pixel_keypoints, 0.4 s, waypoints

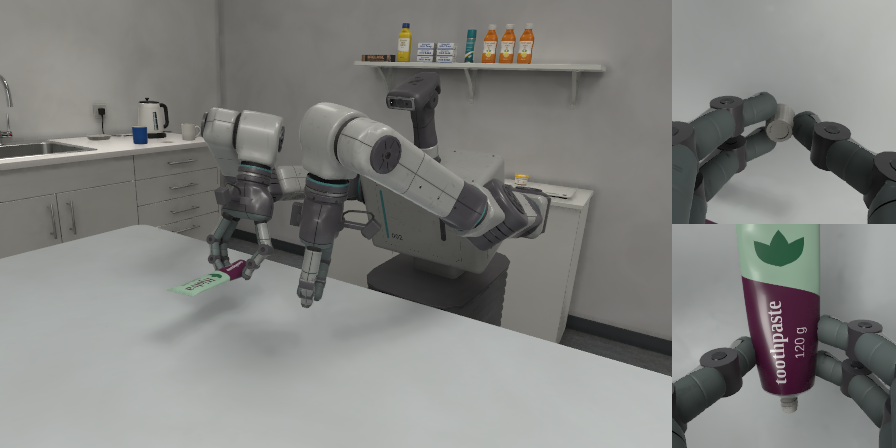R -171 77 831, -18 98 -3, -90 -15 40, 28, tips 0 -22 144, 12 24 146, -12 22 146. L -40 101 709, -17 93 33, -12 32 -94, 8, tips 0 13 145, 12 -12 146, -12 -12 146. Camera 395, 4 -96 -28

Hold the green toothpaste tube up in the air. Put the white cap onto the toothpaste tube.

R435453520417550491407547498t500528487i500473489m500477491 L516452481491564508491553495t500494498i500504499m500505498
